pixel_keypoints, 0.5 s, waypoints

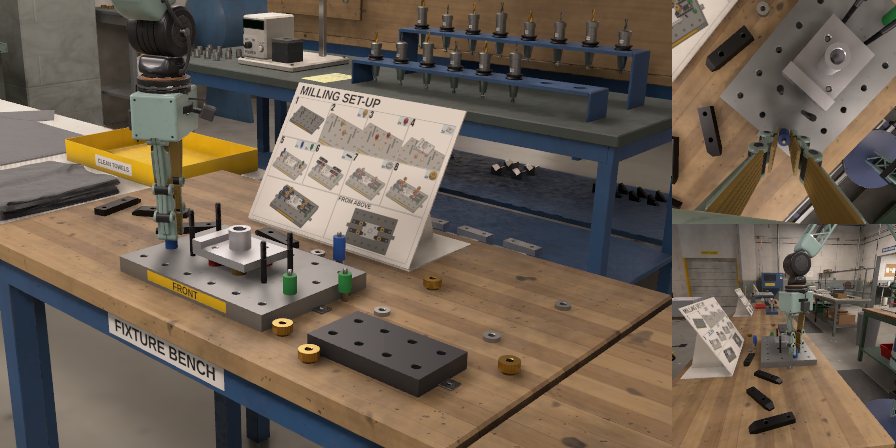R -293 0 1606, -1 95 31, -15 31 -94, 21. Camera 1436, 1 -95 -32

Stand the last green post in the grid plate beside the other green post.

R332400500340490503330505496
